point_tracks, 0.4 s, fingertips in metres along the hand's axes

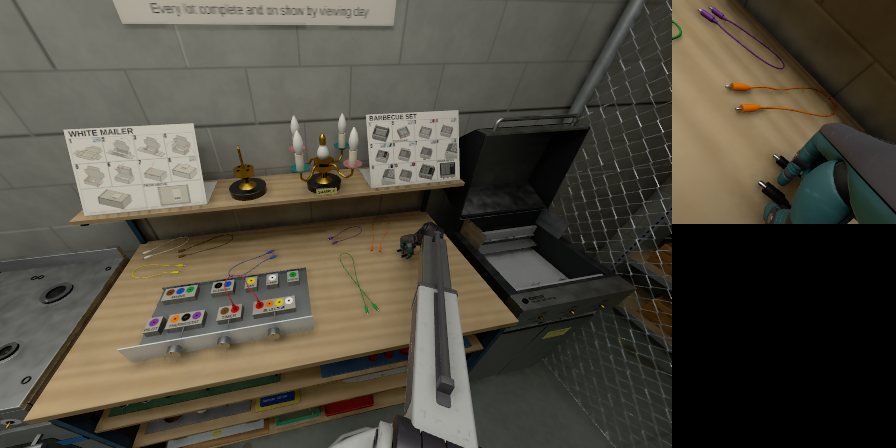R 326 142 1134, 2 82 57, -35 -53 77, 7, tips 15 29 122, 15 66 123, 6 36 86, -8 32 78, -19 32 70. Base. Camera 825, 0 -79 -61
0: (407.9, 232.8, 1.065)
1: (405.6, 254.9, 1.123)
2: (402.3, 251.3, 1.144)
3 thumb: (0.015, 0.029, 0.122)
4 index: (0.015, 0.066, 0.123)
5 middle: (0.006, 0.036, 0.086)
6 ring: (-0.008, 0.032, 0.078)
7 little: (-0.019, 0.032, 0.070)
base: (0.000, 0.000, 0.000)

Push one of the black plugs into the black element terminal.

0: (407.7, 234.2, 1.069)
1: (405.5, 256.1, 1.127)
2: (402.2, 252.5, 1.148)
6 ring: (-0.008, 0.031, 0.077)
7 little: (-0.018, 0.032, 0.071)
